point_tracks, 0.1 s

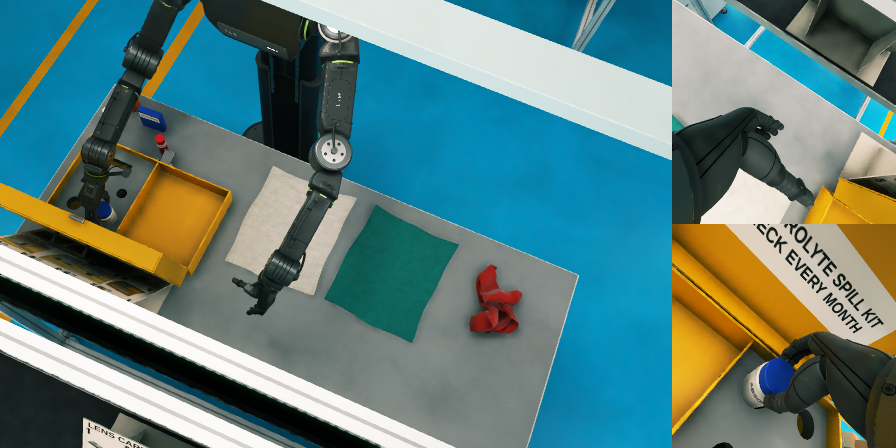R -673 -41 1910, -6 37 93, -39 84 -37, 43, tips 13 11 105, 20 66 105, 5 66 105, -9 35 47, -18 35 43. L -235 184 1688, -76 -3 64, -33 -84 -44, 81, tips 13 10 103, 18 -89 104, 3 -90 105, -11 -90 102, -24 -88 86. Base. Camera 1894, 6 -37 -93
0: (88.9, 191.3, 1.799)
1: (106.4, 199.7, 1.922)
2: (94.9, 218.0, 1.898)
3: (0.013, 0.011, 0.105)
4: (0.020, 0.066, 0.105)
5: (0.005, 0.066, 0.105)
6: (-0.009, 0.035, 0.047)
7: (-0.018, 0.035, 0.043)
10: (275.9, 300.6, 1.611)
11: (234.6, 279.7, 1.666)
12: (250.1, 310.9, 1.710)
13: (0.013, 0.010, 0.103)
14: (0.018, -0.089, 0.104)
15: (0.003, -0.090, 0.105)
16: (-0.011, -0.090, 0.102)
17: (-0.024, -0.088, 0.086)
base: (0.000, 0.000, 0.000)

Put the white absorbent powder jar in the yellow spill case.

0: (89.2, 191.7, 1.801)
1: (105.5, 201.7, 1.921)
2: (96.4, 216.3, 1.903)
3: (0.013, 0.010, 0.105)
4: (0.020, 0.067, 0.106)
7: (-0.018, 0.035, 0.042)
10: (275.7, 300.7, 1.611)
11: (234.4, 279.8, 1.666)
12: (250.0, 311.0, 1.710)
